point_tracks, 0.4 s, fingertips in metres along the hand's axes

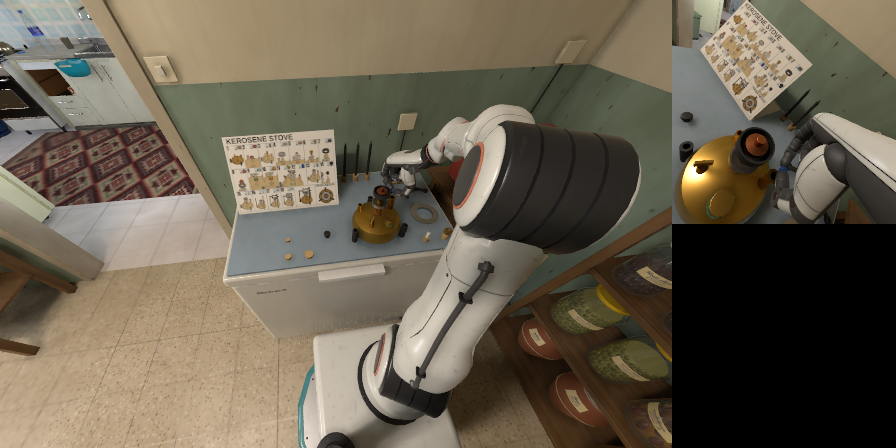R 209 -119 813, 0 64 76, -54 -64 54, 0, tips 24 49 155, 26 78 157, 9 63 92, -14 60 82, -31 59 74. Base. Head -8 50. Camera 708, 0 -64 -77
0: (399.9, 162.2, 0.721)
1: (394.5, 191.9, 0.808)
2: (390.7, 188.8, 0.819)
3 thumb: (0.024, 0.049, 0.155)
4 index: (0.026, 0.078, 0.157)
5 middle: (0.009, 0.063, 0.092)
6 ring: (-0.014, 0.060, 0.082)
7 little: (-0.031, 0.059, 0.074)
base: (0.000, 0.000, 0.000)
head: (-0.141, 0.872)

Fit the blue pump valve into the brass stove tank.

0: (399.1, 166.2, 0.733)
1: (393.8, 195.1, 0.820)
2: (390.1, 192.0, 0.830)
3 thumb: (0.025, 0.052, 0.153)
4 index: (0.027, 0.075, 0.155)
5 middle: (0.009, 0.062, 0.092)
6 ring: (-0.015, 0.060, 0.082)
7 little: (-0.030, 0.058, 0.075)
